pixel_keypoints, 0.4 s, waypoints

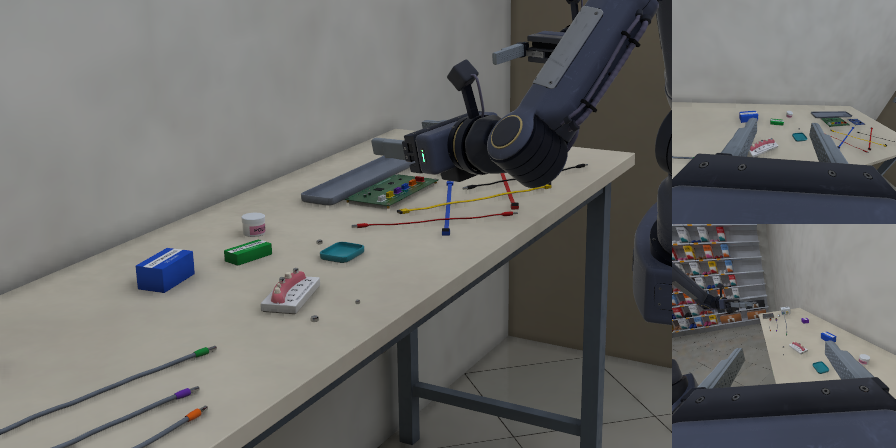R 320 -273 1872, -72 30 -62, -69 -19 70, 110. L 89 -110 1425, -55 -12 83, 81 -32 49, 71. Camera 620, -4 -95 -30

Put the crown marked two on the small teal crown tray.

R731234500 L568401589522425571505436590
